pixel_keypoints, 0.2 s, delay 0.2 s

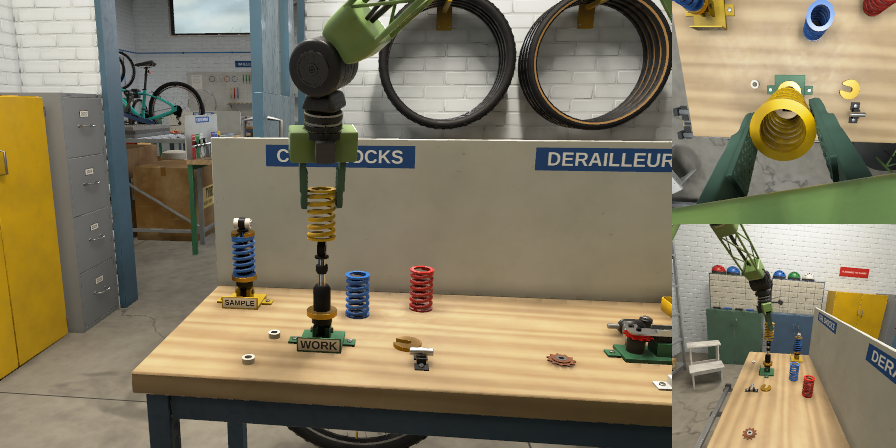R -26 -33 954, -3 90 44, 99 -3 14, 50. Base. Camera 429, 0 -98 -21

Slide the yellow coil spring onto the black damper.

R486415511468510512501509510 B500500500
